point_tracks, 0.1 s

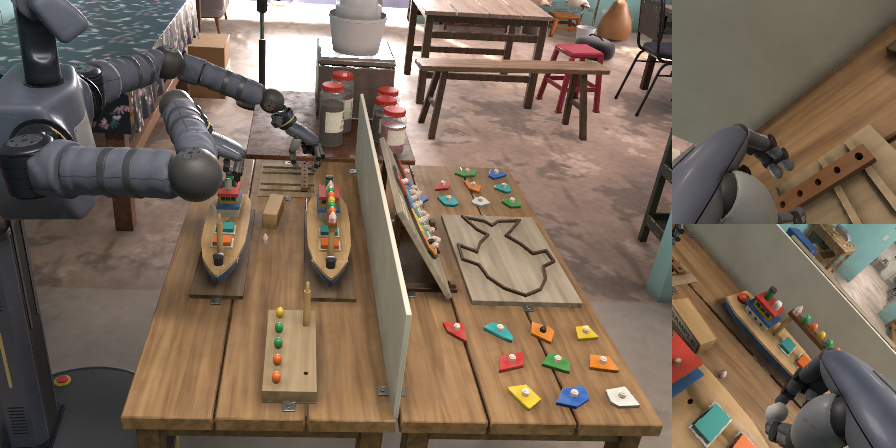R -249 -96 1601, -4 87 49, 95 -11 28, 5, tips 17 33 124, 17 60 126, 7 45 63, -10 43 56, -22 42 51. L -93 -176 2094, -6 87 48, -100 -3 -6, 38, tips 15 -20 124, 23 -73 126, 6 -73 126, -10 -40 66, -21 -39 59. Camera 914, 6 -87 -48
0: (225.2, 132.6, 1.543)
1: (221.7, 181.8, 1.598)
2: (232.5, 180.8, 1.604)
3: (0.017, 0.033, 0.124)
4: (0.017, 0.060, 0.126)
5: (0.007, 0.045, 0.063)
6: (-0.010, 0.043, 0.056)
7: (-0.022, 0.042, 0.051)
10: (305.8, 127.5, 2.036)
11: (294.7, 164.5, 2.092)
12: (313.9, 165.2, 2.096)
13: (0.015, -0.020, 0.124)
14: (0.023, -0.073, 0.126)
15: (0.006, -0.073, 0.126)
16: (-0.010, -0.040, 0.066)
17: (-0.021, -0.039, 0.059)

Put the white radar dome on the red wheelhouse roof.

0: (225.0, 122.2, 1.585)
1: (222.8, 170.3, 1.641)
2: (231.2, 169.5, 1.646)
3: (0.019, 0.049, 0.118)
4: (0.019, 0.044, 0.120)
7: (-0.022, 0.042, 0.050)
10: (305.8, 127.4, 2.036)
11: (294.5, 164.4, 2.092)
12: (313.9, 165.2, 2.095)
14: (0.024, -0.073, 0.126)
